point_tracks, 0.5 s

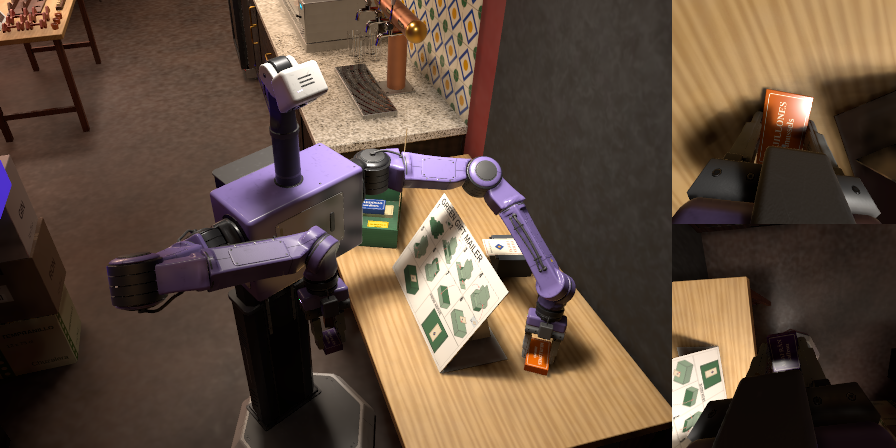R -13 239 1233, 12 91 41, -93 24 -27, 38. L 536 347 1558, -7 91 40, -94 -20 28, 57. Base. Camera 1279, -3 -78 -62
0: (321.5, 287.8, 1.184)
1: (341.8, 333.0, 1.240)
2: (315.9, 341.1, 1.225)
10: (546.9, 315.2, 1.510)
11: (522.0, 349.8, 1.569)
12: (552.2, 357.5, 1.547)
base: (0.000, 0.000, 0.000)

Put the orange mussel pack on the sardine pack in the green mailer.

0: (321.3, 287.7, 1.184)
1: (339.8, 333.4, 1.239)
2: (317.7, 340.4, 1.226)
10: (552.0, 300.0, 1.428)
11: (528.8, 338.9, 1.483)
12: (557.0, 343.9, 1.468)
